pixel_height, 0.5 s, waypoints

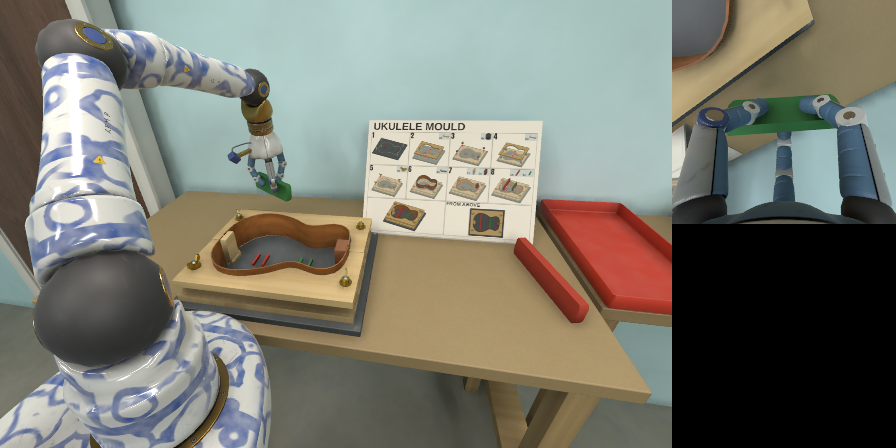R -189 336 802, 0 98 18, -28 -17 94, 32, tips 0 -29 147, 26 13 147, -11 7 148. Base. Camera 463, -2 51 86, 100 4 0

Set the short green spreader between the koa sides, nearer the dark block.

R284194151491568509485t500502499i497501500m507496497
